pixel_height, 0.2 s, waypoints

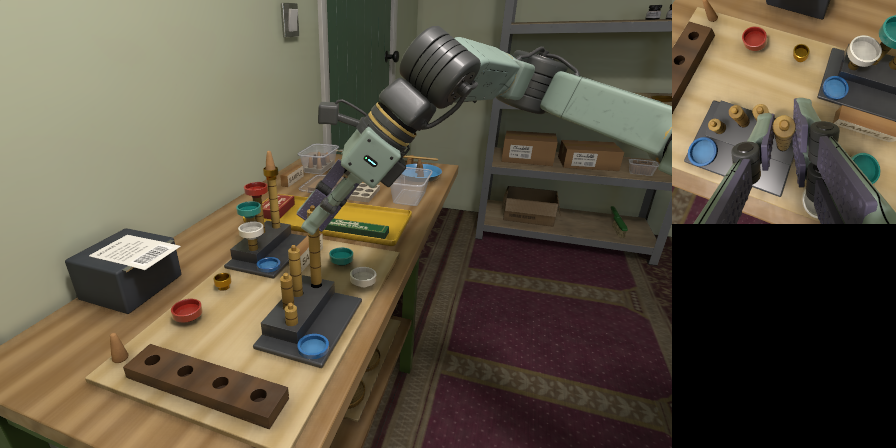R -35 247 536, -62 78 5, 7 -1 100, 15. Camera 395, -1 43 90, 100 3 0

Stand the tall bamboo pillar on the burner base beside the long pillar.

R314218146500500500495
